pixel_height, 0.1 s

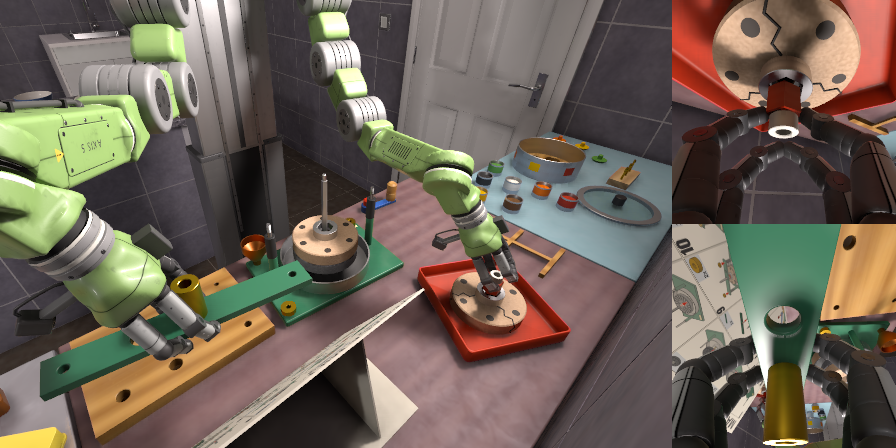R -171 342 263, 32 92 23, -56 -1 83, 26, tips 18 -22 145, 18 20 145, -18 27 146, -18 -26 146. L 342 491 492, 56 81 -17, 29 0 96, 24, tips 18 19 146, 18 -21 146, -18 -5 146, -18 5 145. Base. Camera 590, 1 59 80, 100 -1 0

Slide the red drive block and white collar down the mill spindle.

R167333250500500500485t500512496i501483493m501469486r501531486 L502262137500503500485t500483493i500523491m500522488r500479488 B500500500
